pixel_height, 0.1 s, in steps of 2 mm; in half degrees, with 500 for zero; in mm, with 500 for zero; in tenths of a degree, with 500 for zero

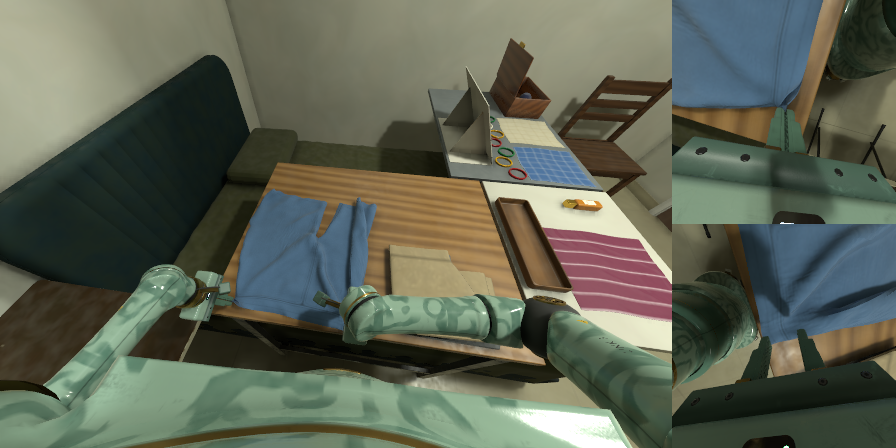R 39 606 164, -6 97 23, 13 -22 97, 37. L -310 639 215, 19 96 19, -14 22 -97, 2. Base. Camera 1447, 0 79 61, 100 0 0

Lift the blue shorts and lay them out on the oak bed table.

R352311438503503501503 L226300404500500500499 B500500500
